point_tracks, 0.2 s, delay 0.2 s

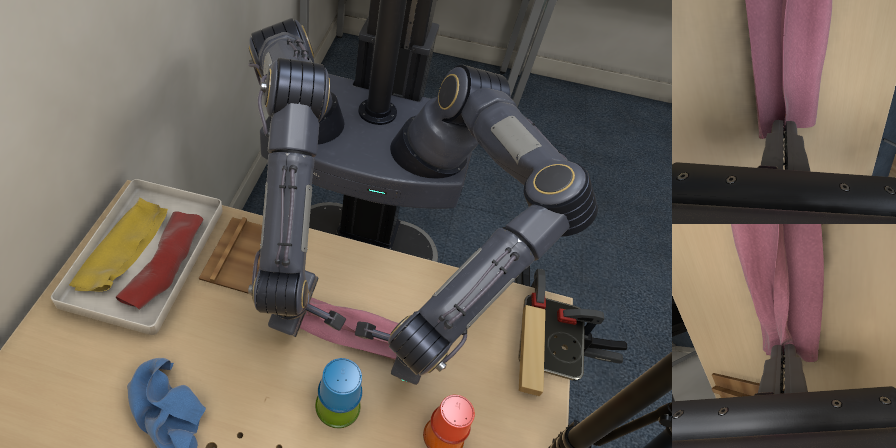R -65 158 1117, 9 24 97, -35 91 -20, 2. L 141 230 1076, 9 25 96, 38 -90 20, 2. Base. Camera 988, 6 -64 -76
0: (290.4, 298.9, 1.001)
1: (302.8, 300.9, 1.119)
2: (298.6, 311.7, 1.115)
10: (415.1, 346.3, 0.960)
11: (414.7, 343.7, 1.078)
12: (410.4, 355.0, 1.074)
base: (0.000, 0.000, 0.000)

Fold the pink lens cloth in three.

0: (290.8, 298.5, 1.002)
1: (304.3, 297.4, 1.121)
2: (297.4, 315.2, 1.114)
10: (416.0, 346.7, 0.960)
11: (416.5, 340.1, 1.079)
12: (409.4, 358.6, 1.072)
